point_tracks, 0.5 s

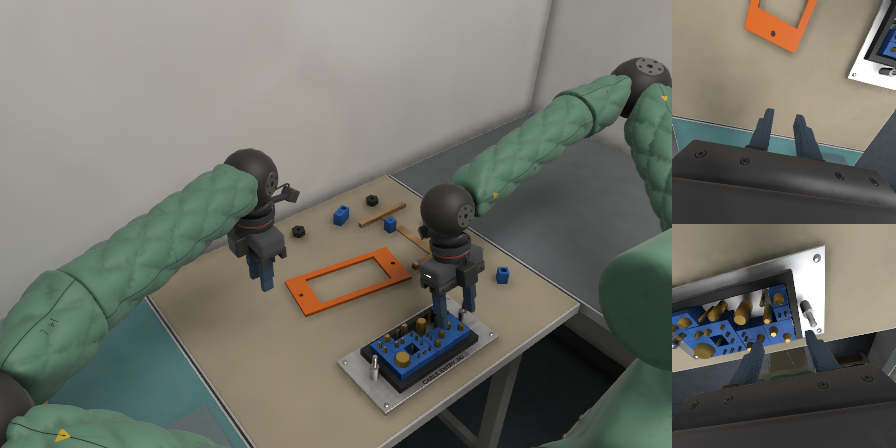R 217 160 1060, 16 89 44, 80 -37 46, 58. L -130 94 1027, 1 79 61, 60 48 -64, 29. Camera 1653, -1 -79 -61
0: (450.2, 254.5, 1.008)
1: (439.6, 321.7, 1.042)
2: (470.1, 302.6, 1.079)
10: (253.7, 222.1, 0.954)
11: (267.6, 284.3, 1.011)
12: (253.2, 269.1, 1.042)

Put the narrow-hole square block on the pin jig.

0: (468.9, 211.9, 1.056)
1: (445.6, 270.6, 1.110)
2: (484.1, 263.9, 1.122)
10: (254.2, 222.0, 0.953)
11: (268.0, 284.3, 1.011)
12: (253.6, 269.1, 1.042)
